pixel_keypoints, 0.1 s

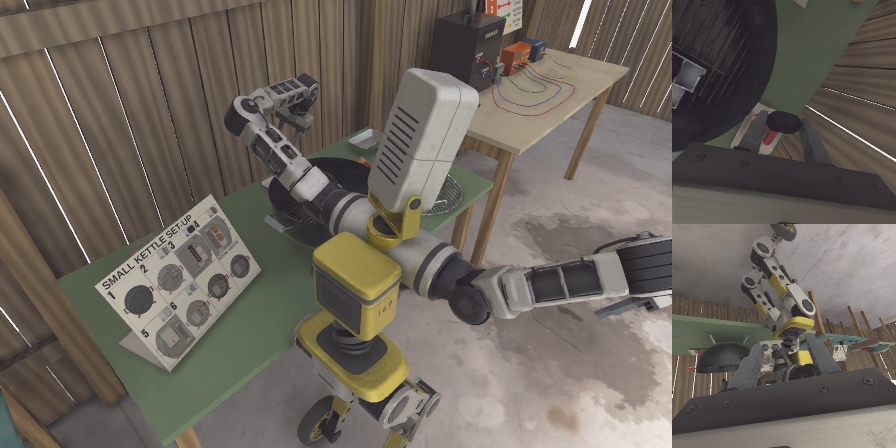R 558 164 917, -72 50 49, -7 64 -76, 59. L -171 -281 1432, -39 66 64, -85 -52 2, 44. Base. Camera 1773, 0 -77 -64

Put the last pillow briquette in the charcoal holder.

R817576500 L465329499447367503460380499 B500500500
